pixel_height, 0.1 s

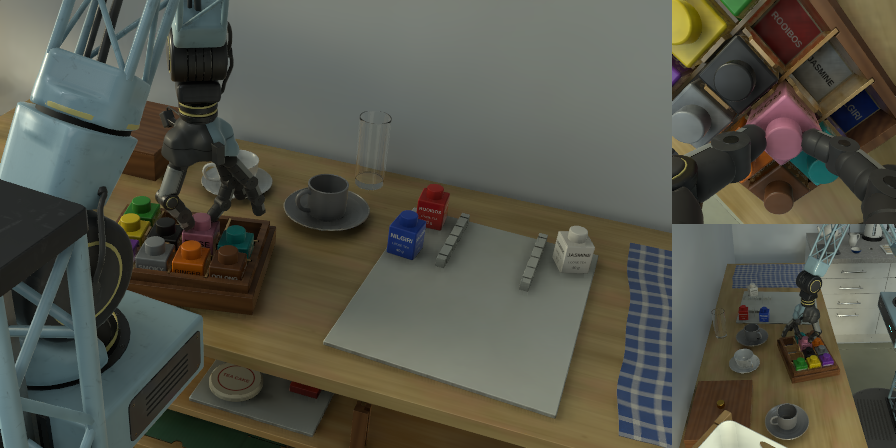R -172 737 1201, 1 100 0, 78 -1 63, 25, tips 0 -26 175, 30 97 176, 0 23 178, -30 95 176. Base. Camera 849, 4 53 85, 100 -7 0

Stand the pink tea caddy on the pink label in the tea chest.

R200221096500500500485t500510497i500500500m500483494r500500500 B500500500
